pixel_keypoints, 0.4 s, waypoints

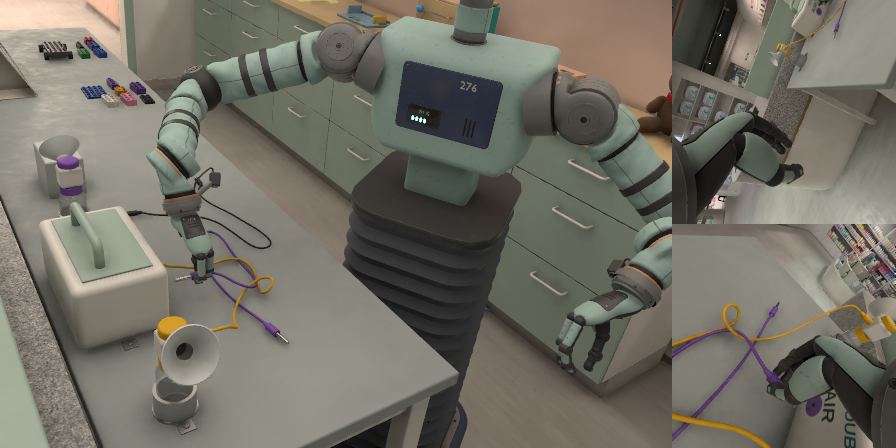R -244 86 1090, -16 76 63, 49 61 -62, 9, tips 14 28 104, 18 50 106, 3 49 105. L 339 194 848, -17 97 19, 91 9 40, 26, tips 13 -20 104, 18 -58 105, 3 -59 105. Base. Camera 708, 11 -86 -51

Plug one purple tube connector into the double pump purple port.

R369480490361547490365559497t502514495i499489496m500497499 L761584500753706501726706499t500501500i500500500m500500500 B500500500
